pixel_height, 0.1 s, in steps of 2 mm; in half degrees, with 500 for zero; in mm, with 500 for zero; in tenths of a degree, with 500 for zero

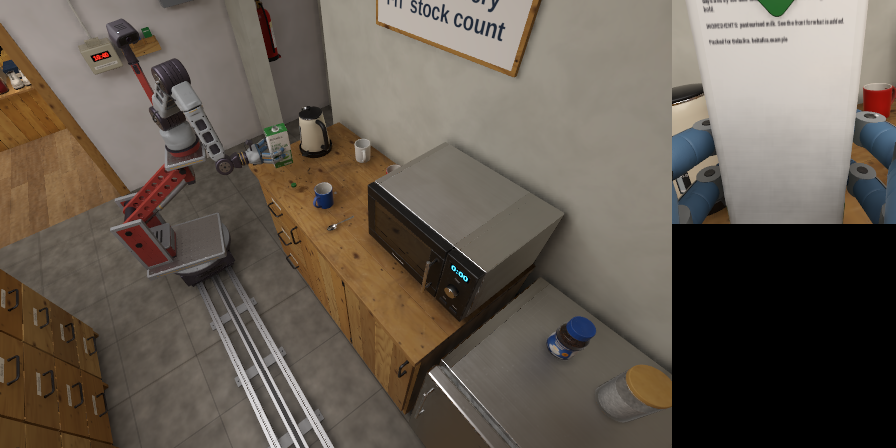R -336 883 1240, 92 2 40, 39 13 -91, 53, tips 18 -34 146, 18 35 146, -18 36 146, -18 -34 146. Base. Camera 1978, -7 75 65, 100 9 0

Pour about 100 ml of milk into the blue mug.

R270144548492510497486t500512498i500481496m500480496r500517497 B500500500
